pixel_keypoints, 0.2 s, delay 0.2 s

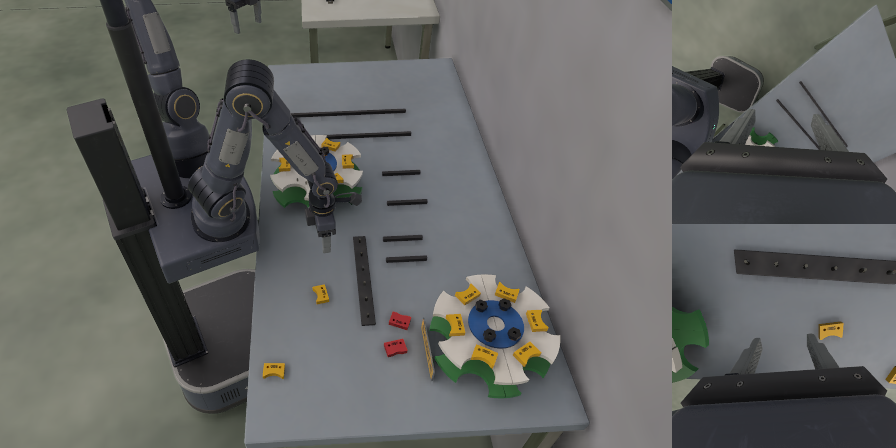R -33 40 1452, 1 67 74, 20 73 -66, 65. L -282 -638 1686, 1 67 74, 65 -56 50, 81. Base. Camera 2036, -1 -67 -74

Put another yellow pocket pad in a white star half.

R484536482482560483489597483 L406147500423192500400210500 B500500500
